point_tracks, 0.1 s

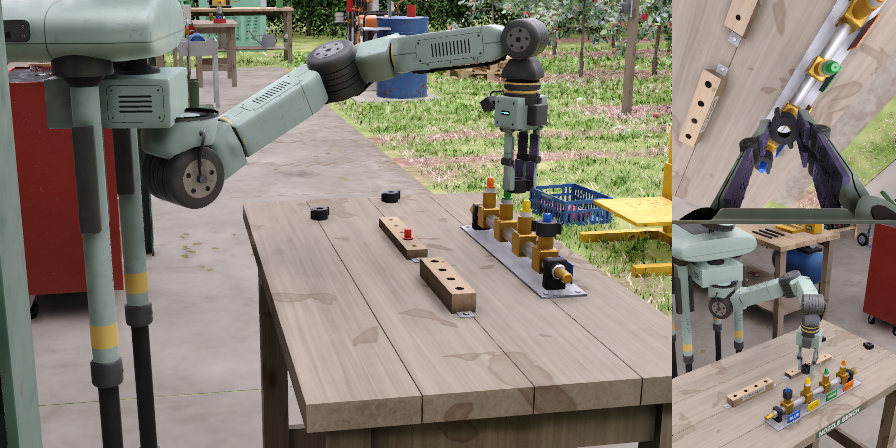R 324 -82 1690, -1 97 25, 76 -16 63, 33. Base. Camera 518, -1 -97 -26
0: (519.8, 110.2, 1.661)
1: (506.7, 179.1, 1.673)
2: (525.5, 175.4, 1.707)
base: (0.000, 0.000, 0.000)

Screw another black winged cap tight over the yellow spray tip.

0: (529.0, 114.5, 1.659)
1: (518.8, 183.3, 1.675)
2: (532.6, 179.5, 1.705)
